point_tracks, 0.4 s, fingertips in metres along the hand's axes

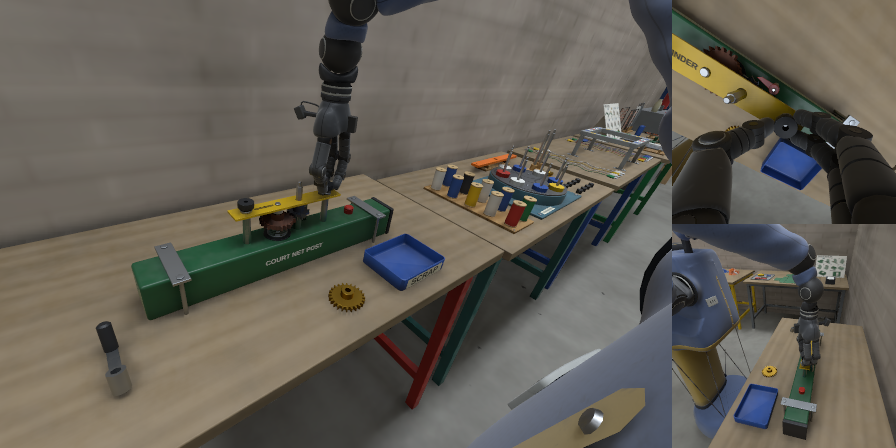R -20 -95 721, -11 85 51, 38 -44 81, 21, tips 0 -23 176, 15 22 178, -15 20 177. Camera 472, 11 -85 -51
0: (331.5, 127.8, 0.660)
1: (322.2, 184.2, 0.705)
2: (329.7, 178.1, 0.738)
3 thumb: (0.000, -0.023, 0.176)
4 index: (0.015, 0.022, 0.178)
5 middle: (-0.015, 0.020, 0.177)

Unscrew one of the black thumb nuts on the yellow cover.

0: (331.1, 127.2, 0.660)
1: (319.1, 183.6, 0.703)
2: (331.9, 177.8, 0.739)
3 thumb: (0.000, -0.027, 0.176)
4 index: (0.015, 0.026, 0.178)
5 middle: (-0.015, 0.024, 0.178)
